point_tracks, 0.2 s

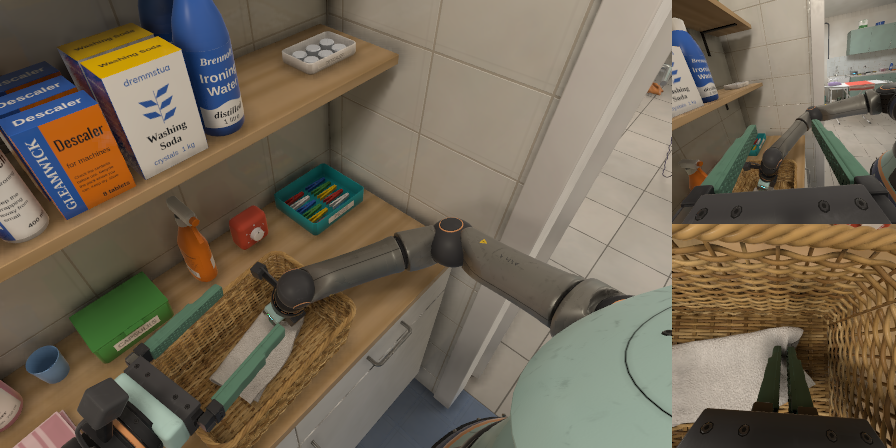R -131 207 927, -27 41 87, 70 -53 47, 8. L -104 102 468, 54 -56 62, 84 42 -35, 80. Camera 1725, -1 -68 -73
0: (285.0, 303.0, 0.823)
1: (271.1, 320.5, 0.921)
2: (280.7, 312.5, 0.934)
10: (154.2, 404.5, 0.393)
11: (276.9, 338.1, 0.450)
12: (208.7, 293.2, 0.485)

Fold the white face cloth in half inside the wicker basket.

0: (284.0, 302.2, 0.812)
1: (270.1, 319.9, 0.910)
2: (279.1, 312.5, 0.922)
10: (153.8, 404.2, 0.393)
11: (276.4, 337.9, 0.451)
12: (208.3, 293.1, 0.485)
